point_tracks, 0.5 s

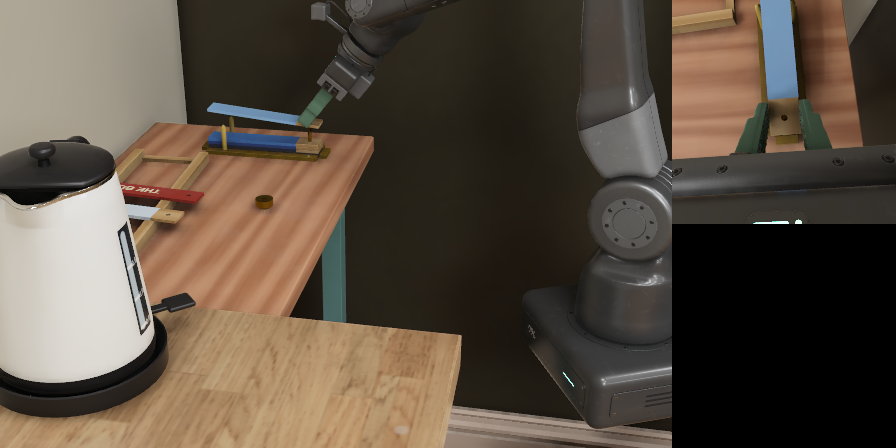R -42 -176 1623, -58 66 48, 23 -43 87, 30. Camera 620, -2 -90 -44
0: (352.9, 58.0, 1.566)
1: (304.9, 118.6, 1.602)
2: (312.7, 108.2, 1.645)

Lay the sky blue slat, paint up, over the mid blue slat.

0: (353.9, 65.8, 1.571)
1: (306.8, 124.9, 1.611)
2: (312.9, 116.5, 1.646)
